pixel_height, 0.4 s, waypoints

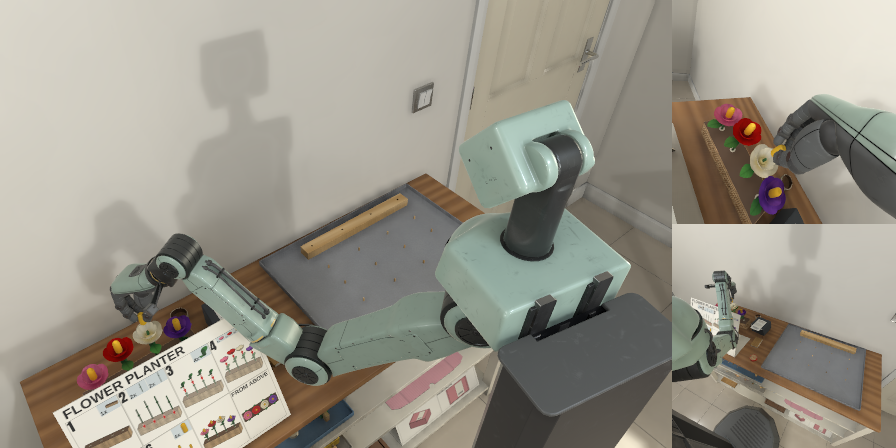R -448 966 765, -7 100 5, -94 -8 34, 7, tips 19 43 149, 31 69 150, 8 69 150, -13 49 73. Base. Camera 1215, -1 67 74, 100 1 0

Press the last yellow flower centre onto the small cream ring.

R141316238501500500493t501505499i499496499m500498499r500500500 B500500500
